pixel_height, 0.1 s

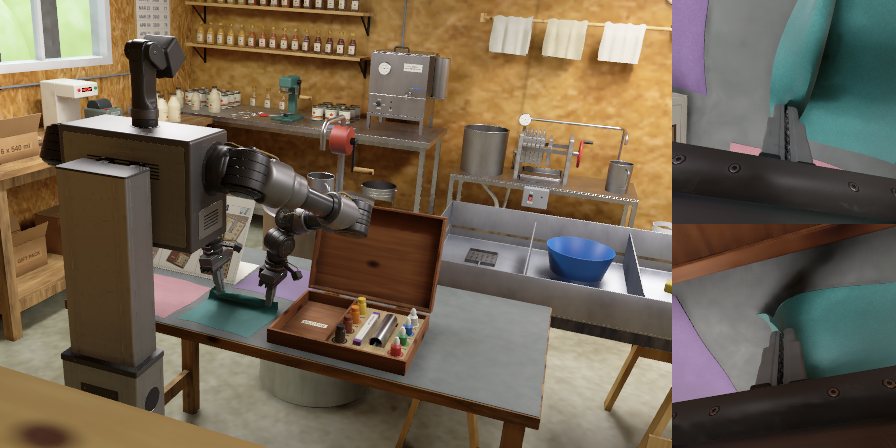R -157 885 1800, -13 99 8, -34 3 -94, 2. L -325 879 1873, 18 98 -2, -34 4 -94, 2. Base. Camera 924, 2 32 95, 100 -6 0

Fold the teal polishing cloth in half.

R267298051503500500498 L218282061502500497499 B500500500
